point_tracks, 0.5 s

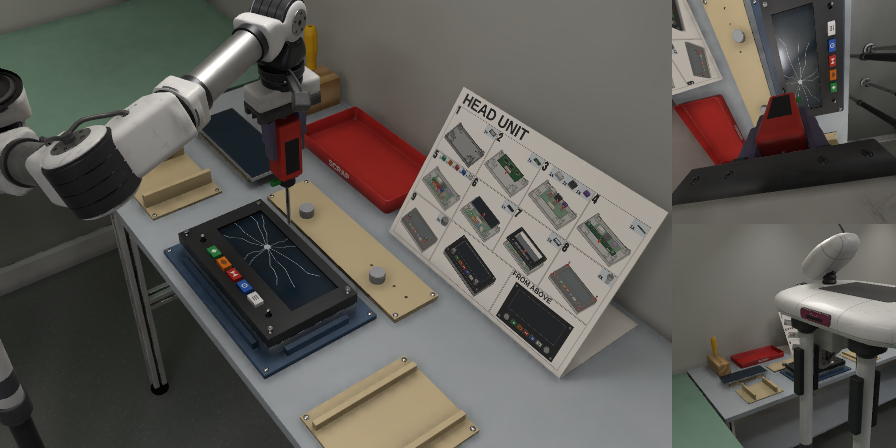R -82 -125 1232, 0 75 66, -81 38 -44, 42. Base. Camera 1804, 1 -76 -65
0: (280.9, 79.8, 1.154)
1: (300.2, 138.9, 1.246)
2: (267.8, 151.9, 1.219)
base: (0.000, 0.000, 0.000)

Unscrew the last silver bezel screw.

0: (248.3, 56.9, 1.215)
1: (266.4, 115.6, 1.306)
2: (240.0, 125.6, 1.283)
